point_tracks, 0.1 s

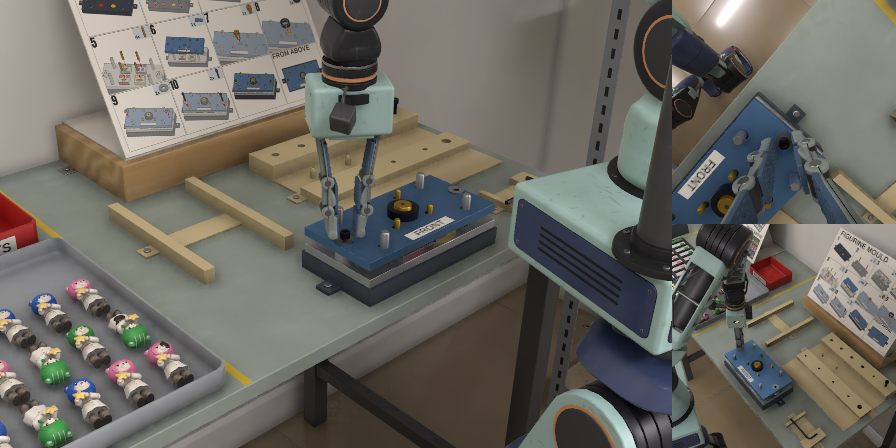R 12 -6 1150, -2 88 48, -99 7 -16, 21. Base. Camera 1436, 2 -88 -48
0: (347.0, 128.4, 1.093)
1: (360.7, 217.3, 1.153)
2: (328.5, 219.4, 1.146)
base: (0.000, 0.000, 0.000)

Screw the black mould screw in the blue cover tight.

0: (347.2, 128.8, 1.093)
1: (357.3, 214.3, 1.161)
2: (331.5, 223.2, 1.139)
